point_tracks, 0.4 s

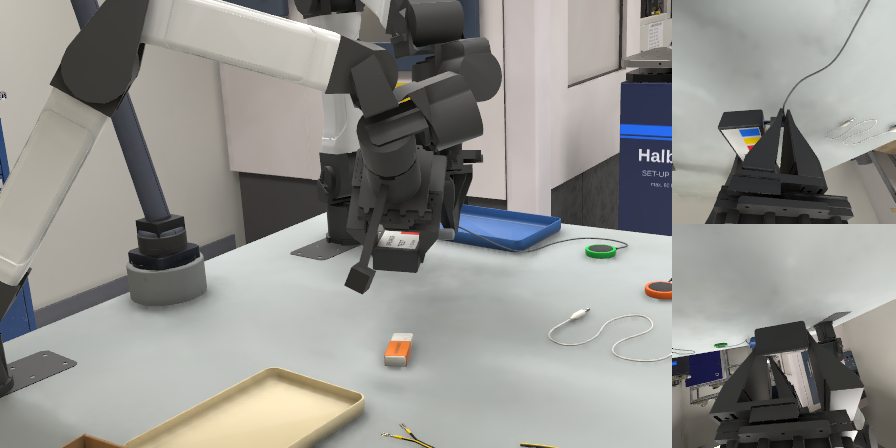R 72 33 1033, 16 46 87, -98 -6 21, 52. L 144 0 1114, 4 100 6, 91 -1 -42, 6. Camera 392, -7 -96 -27
0: (386.2, 201.5, 0.928)
1: (428.1, 253.8, 1.025)
2: (366.8, 249.7, 1.040)
10: (447.4, 126.2, 1.107)
11: (460.7, 222.5, 1.109)
12: (440.7, 222.8, 1.120)

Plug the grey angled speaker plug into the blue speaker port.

0: (387.5, 201.3, 0.928)
1: (425.5, 253.8, 1.025)
2: (372.9, 250.6, 1.038)
10: (455.5, 129.6, 1.112)
11: (460.3, 226.1, 1.112)
12: (444.7, 225.5, 1.119)
